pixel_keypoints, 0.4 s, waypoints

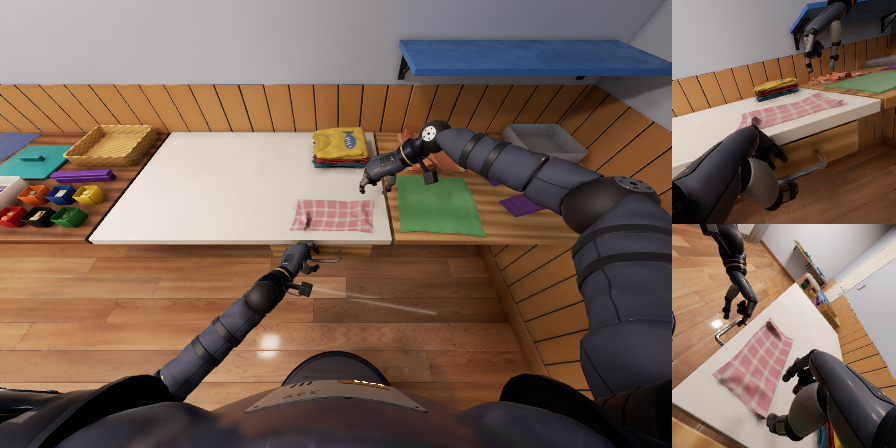R 115 -100 679, -5 47 88, -100 -2 -5, 32, tips 15 14 125, 15 79 126, 7 44 74, -10 40 66, -22 40 60. L -61 109 693, 48 23 85, 0 97 -26, 17, tips 15 -24 125, 15 -69 126, 6 -44 74, -10 -40 66, -21 -39 59. Base. Head 0 53. Camera 1377, 0 -60 -80

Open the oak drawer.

Rt500500500i500500500m500500500r500500500l500500500 L461547538484564531485542533t500500500i499500500m500500500r500500500l501500499 B500500500
